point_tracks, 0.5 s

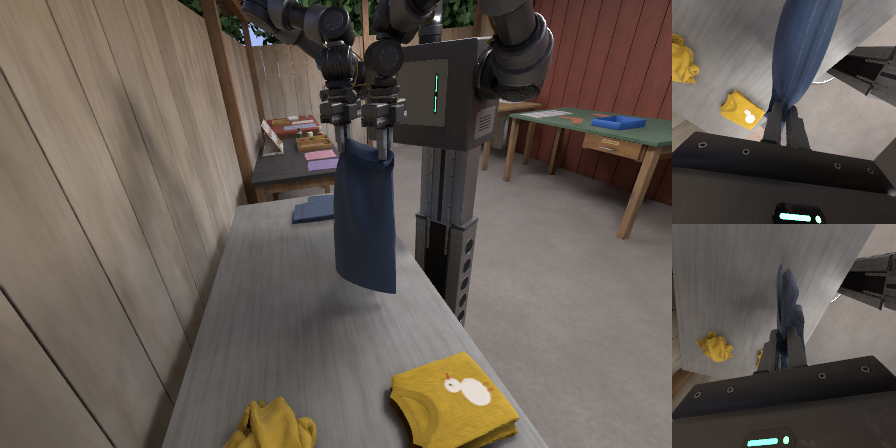R 22 -212 869, 9 89 45, 72 -37 58, 10. L 121 -172 772, 9 89 45, 72 -37 58, 8. Base. Camera 680, -9 -89 -45
0: (339.4, 100.4, 0.815)
1: (339.1, 147.8, 0.861)
2: (346.8, 145.3, 0.878)
10: (383.1, 100.9, 0.717)
11: (387.7, 151.5, 0.780)
12: (380.4, 154.3, 0.763)
base: (0.000, 0.000, 0.000)

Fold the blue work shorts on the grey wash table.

0: (339.3, 100.0, 0.816)
1: (339.6, 147.2, 0.862)
2: (346.2, 145.1, 0.877)
10: (383.2, 100.8, 0.717)
11: (387.4, 151.5, 0.779)
12: (380.9, 154.0, 0.764)
base: (-0.026, 0.001, -0.088)
